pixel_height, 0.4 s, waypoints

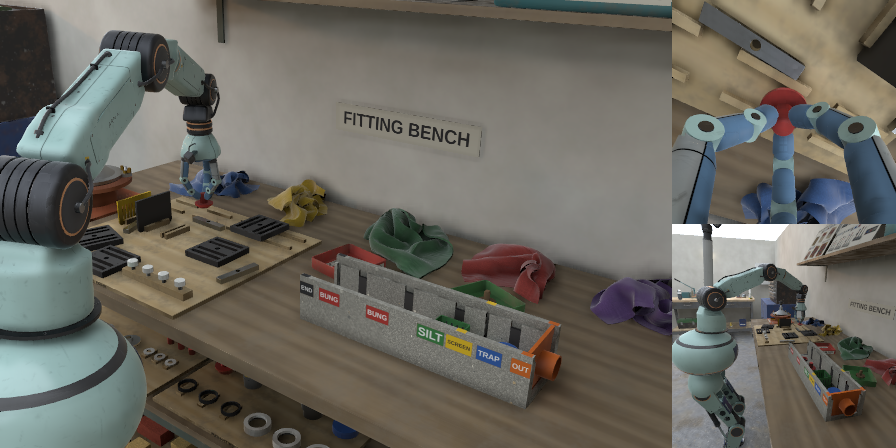R -310 544 1533, 0 100 0, -81 0 58, 12, tips 0 -14 146, 11 6 146, -13 7 147. Base. Camera 616, 1 37 93, 100 -2 0

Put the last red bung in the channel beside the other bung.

R231196104500500500488t500515492i481489487m520489487 B500500500
